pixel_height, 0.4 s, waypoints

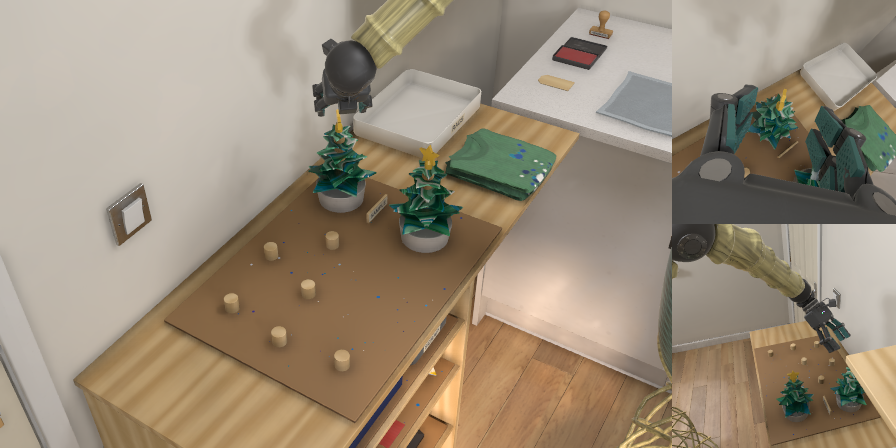R -16 843 1355, -8 71 70, 99 0 12, 70. Camera 1151, -2 65 76, 100 3 0

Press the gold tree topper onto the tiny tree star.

R341099315500500500542
